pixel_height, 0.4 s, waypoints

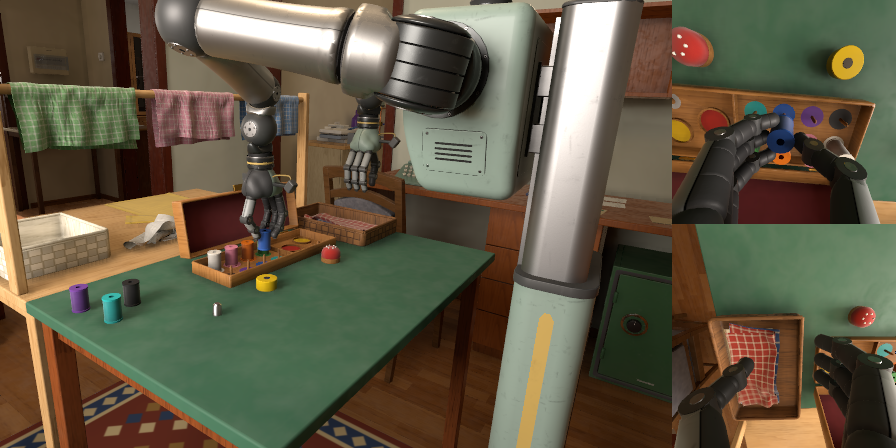R 88 218 1207, 0 100 -1, -52 -1 -85, 69, tips 0 -44 145, 23 43 146, 0 43 147, -23 43 146. L -156 302 985, 3 100 1, -59 3 -81, 23, tips 0 18 144, 23 -14 145, 0 -23 147, -23 -15 145. Base. Camera 389, 1 27 96, 100 -4 0

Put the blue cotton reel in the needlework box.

R364182170500500500501t500500500i500500500m500500500r500500500 L261234079504500500485t500494498i500500500m500510497r500499500 B500500500
